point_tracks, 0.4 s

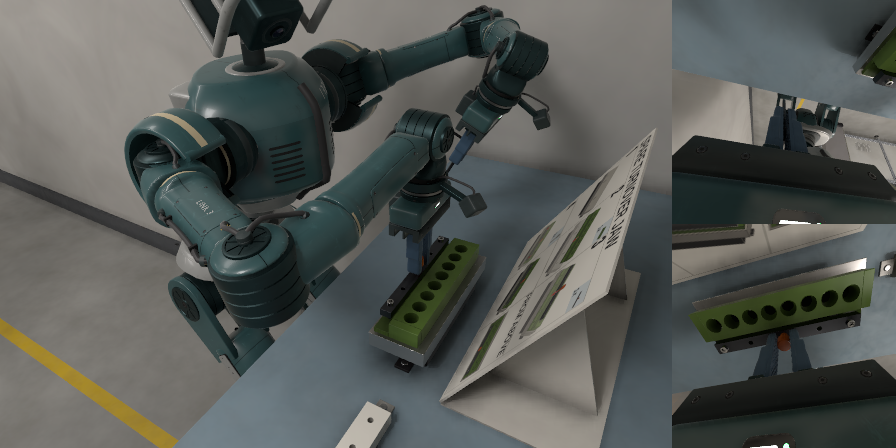R 127 57 772, 5 84 54, -55 48 -69, 17. L 225 -126 919, -30 63 71, -55 50 -67, 5. Base. Camera 586, -6 -83 -55
0: (420.6, 191.8, 0.707)
1: (422.7, 253.5, 0.785)
2: (412.2, 266.2, 0.759)
10: (491.3, 101.5, 0.834)
11: (454.7, 156.9, 0.911)
12: (459.8, 151.5, 0.927)
base: (0.000, 0.000, 0.000)

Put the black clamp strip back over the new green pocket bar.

0: (419.8, 197.4, 0.713)
1: (419.6, 261.0, 0.785)
2: (414.1, 267.8, 0.771)
10: (491.2, 101.4, 0.834)
11: (455.1, 156.3, 0.913)
12: (459.3, 151.9, 0.926)
